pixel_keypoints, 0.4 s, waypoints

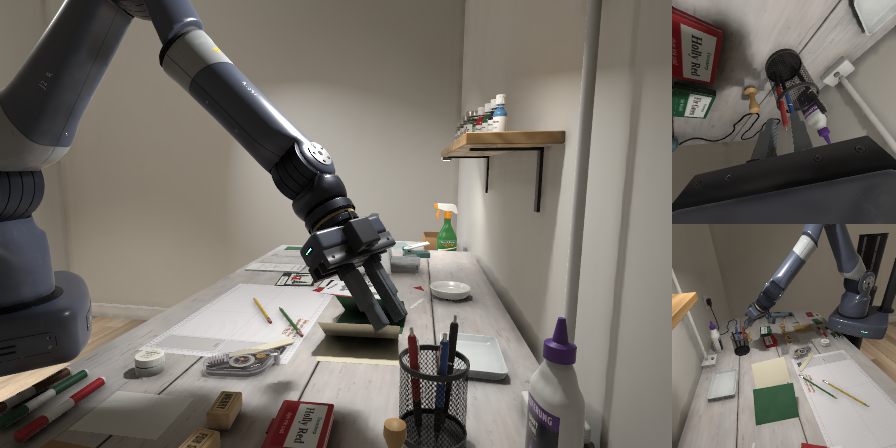R 62 108 490, 48 81 -33, 77 -20 61, 22. Camera 323, 0 -99 -14

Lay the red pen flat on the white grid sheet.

R521547461561688457584667459
